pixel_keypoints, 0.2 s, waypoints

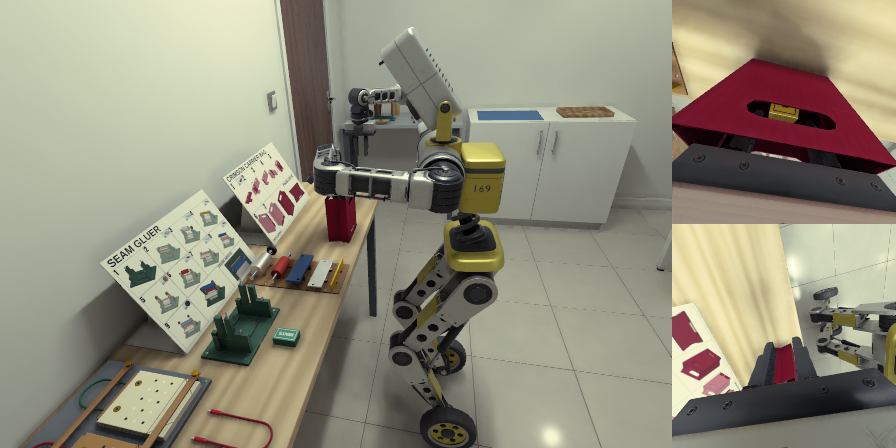R 99 -277 1447, 8 88 48, 96 6 -27, 24. L 25 -61 1361, 27 87 42, 24 -48 84, 57. Base. Camera 707, -7 -88 -48

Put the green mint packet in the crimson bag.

L497420492 B500500500
